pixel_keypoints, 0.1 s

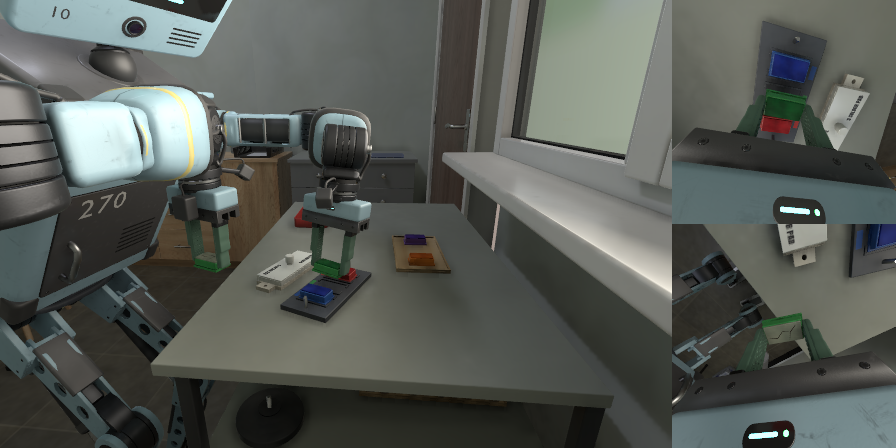R -214 55 588, 1 95 32, 88 15 -46, 49. L -10 71 628, -11 96 25, -87 -21 44, 49. Base. Camera 320, -2 -95 -31

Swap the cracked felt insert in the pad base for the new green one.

R365444500361541498388552502 L501461498478551496508565500 B500500500
